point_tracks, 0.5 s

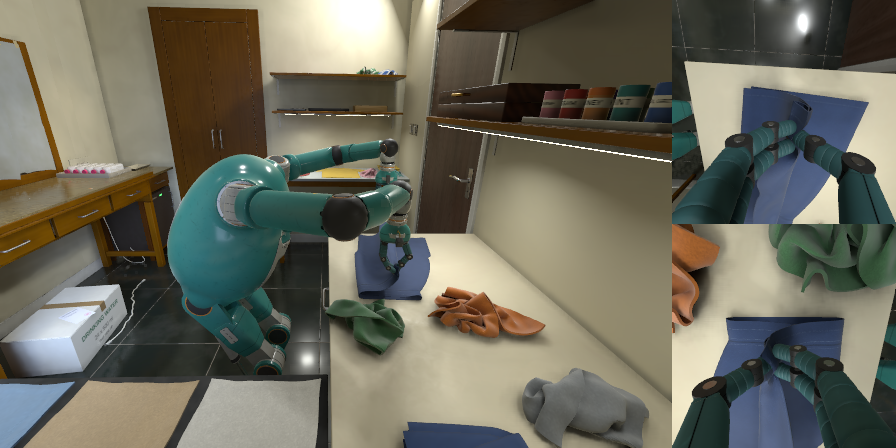R 170 133 931, -3 93 35, -100 -1 -4, 0, tips 0 -18 143, 12 -4 144, -12 -5 144. L 203 -83 1288, -3 93 36, 100 2 4, 0, tips 0 17 143, 12 5 144, -12 5 144. Base. Camera 1347, 1 -93 -36
0: (394.3, 230.1, 0.888)
1: (393.8, 266.5, 0.931)
2: (387.3, 266.4, 0.930)
3: (0.000, -0.018, 0.143)
4: (0.012, -0.004, 0.144)
5: (-0.012, -0.005, 0.144)
10: (385.5, 175.5, 1.245)
11: (385.3, 203.5, 1.289)
12: (380.6, 203.4, 1.288)
13: (0.000, 0.017, 0.143)
14: (0.012, 0.005, 0.144)
15: (-0.012, 0.005, 0.144)
base: (0.000, 0.000, 0.000)

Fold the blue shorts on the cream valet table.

0: (398.7, 235.7, 0.888)
1: (398.2, 271.8, 0.931)
2: (391.8, 271.8, 0.931)
3: (0.000, 0.005, 0.132)
4: (0.012, -0.020, 0.134)
5: (-0.012, -0.022, 0.134)
10: (396.3, 184.3, 1.253)
11: (395.8, 211.8, 1.297)
12: (391.2, 211.7, 1.296)
13: (0.000, -0.005, 0.132)
14: (0.012, 0.021, 0.134)
15: (-0.012, 0.021, 0.134)
